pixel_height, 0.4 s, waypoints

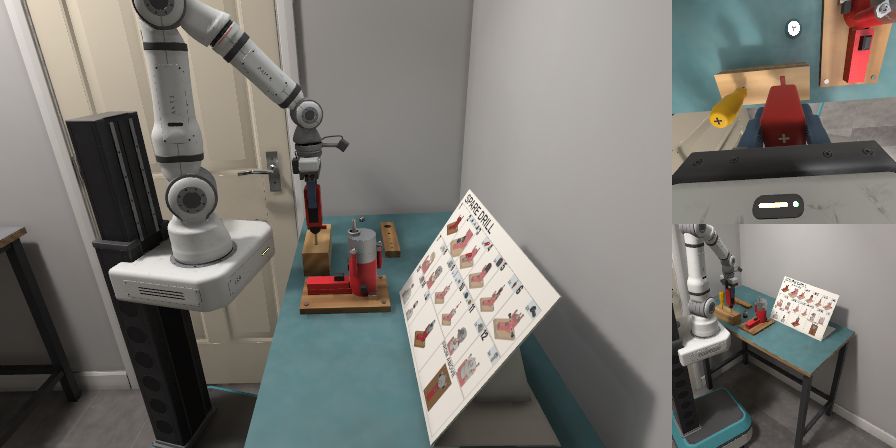R -80 365 1015, 0 100 0, -3 0 -100, 42. Camera 564, -2 39 92, 100 5 0

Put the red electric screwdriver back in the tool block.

R312203189500500500486
